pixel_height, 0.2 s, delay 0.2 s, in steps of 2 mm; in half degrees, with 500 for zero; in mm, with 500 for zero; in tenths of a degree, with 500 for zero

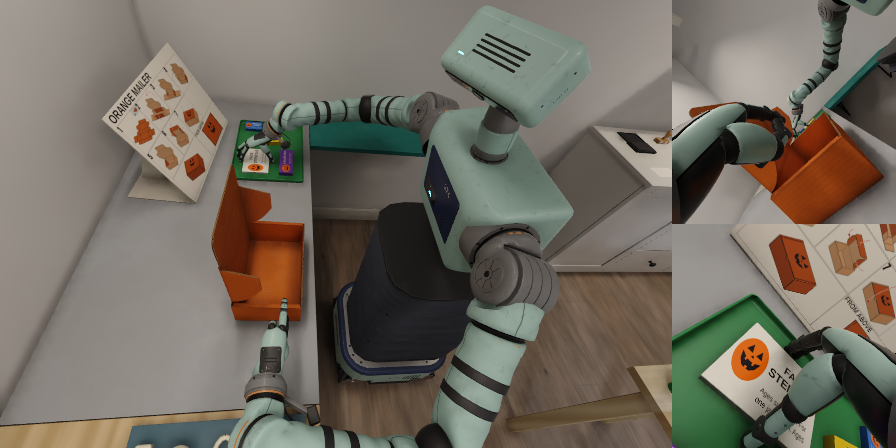R -175 714 820, -3 100 0, -100 -3 -8, 81, tips 12 -16 101, 18 89 104, 3 93 104. L -28 605 210, -5 76 65, 6 65 -76, 0, tips 27 -66 79, 24 -92 102, 5 -33 53. Base. Camera 1486, 11 78 62, 99 -14 0

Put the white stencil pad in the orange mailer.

R255160385500500500490t501507503i500492502m500493502 L277327441500500500500t501500501i500500500m500500500 B500500500
